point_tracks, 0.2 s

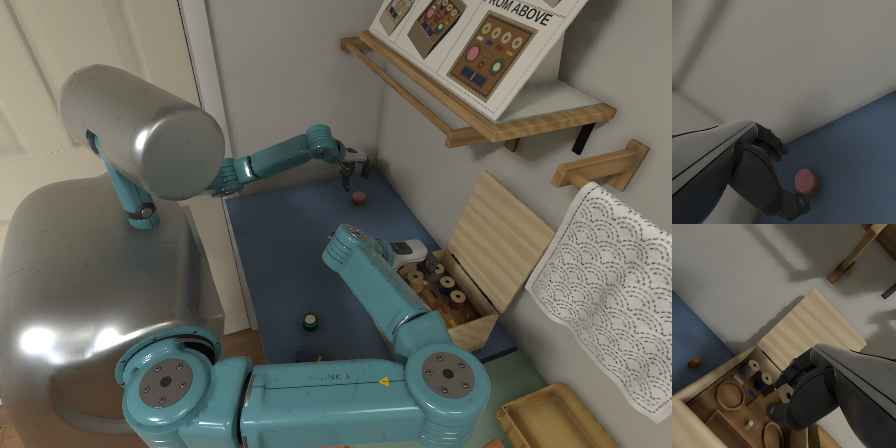R 160 110 831, 29 65 71, 87 -49 9, 22, tips 15 29 124, 21 63 125, 3 68 125. L 61 -127 1193, 8 67 73, -71 56 -43, 61, tips 15 -9 124, 21 -85 125, 4 -85 125. Base. Camera 807, 2 -75 -67
0: (402.5, 240.3, 0.746)
1: (403.4, 281.0, 0.829)
2: (420.6, 270.9, 0.833)
3: (0.015, 0.029, 0.124)
4: (0.021, 0.063, 0.125)
5: (0.003, 0.068, 0.125)
10: (353.5, 147.7, 1.105)
11: (346.0, 187.5, 1.176)
12: (364.7, 173.5, 1.211)
13: (0.015, -0.009, 0.124)
14: (0.021, -0.085, 0.125)
15: (0.004, -0.085, 0.125)
base: (0.000, 0.000, 0.000)

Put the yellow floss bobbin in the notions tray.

0: (418.0, 245.8, 0.737)
1: (421.4, 284.9, 0.820)
2: (433.2, 279.1, 0.820)
3: (0.016, 0.043, 0.120)
4: (0.021, 0.057, 0.123)
5: (0.004, 0.061, 0.123)
10: (353.4, 147.9, 1.105)
11: (345.8, 187.7, 1.176)
12: (364.7, 173.6, 1.211)
13: (0.015, -0.008, 0.124)
